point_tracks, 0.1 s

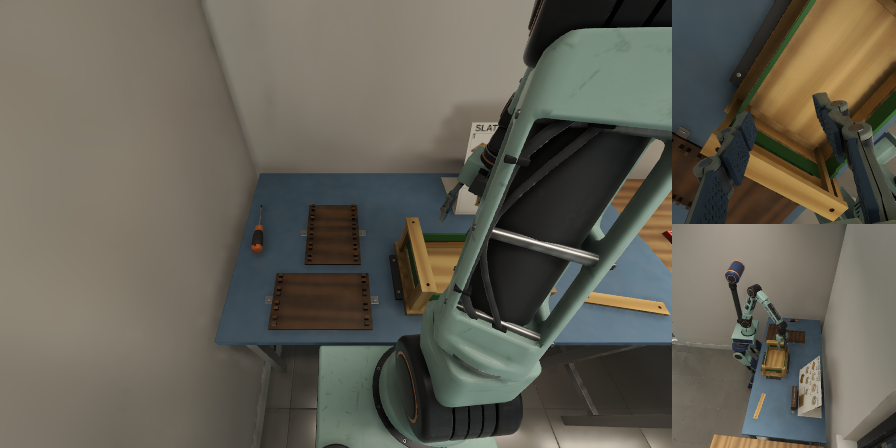R 306 -9 631, -2 61 79, 76 52 -38, 60. Base. Head 0 53. Camera 688, 0 -61 -79
0: (481.3, 183.7, 0.537)
1: (443.3, 211.1, 0.647)
2: (473.9, 227.8, 0.616)
base: (0.000, 0.000, 0.000)
head: (0.001, 0.918)

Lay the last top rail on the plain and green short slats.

0: (499.3, 189.4, 0.526)
1: (460.6, 213.7, 0.642)
2: (487.2, 235.9, 0.601)
